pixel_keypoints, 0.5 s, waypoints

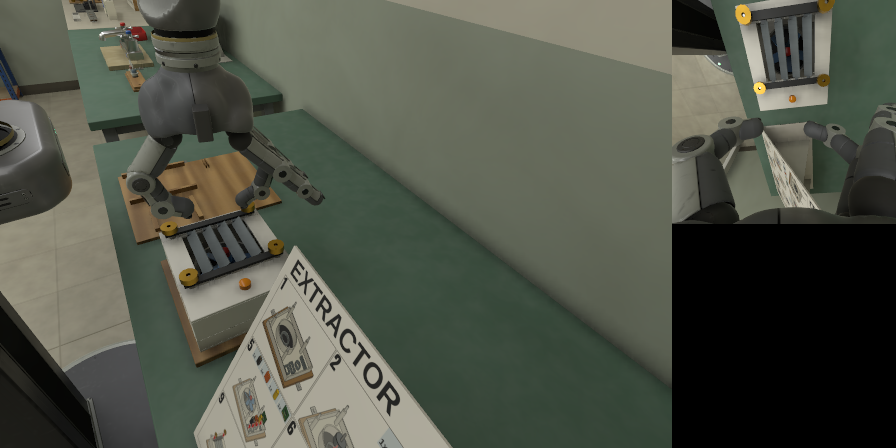R -155 -22 471, -6 79 61, 93 -19 32, 50, tips 0 -38 159, 30 121 160, 0 35 162, -30 125 157. Base. Camera 511, 5 -78 -63

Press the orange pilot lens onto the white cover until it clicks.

R356319479341465479402452484t500500501i500505496m500500500r500499501 B500500500
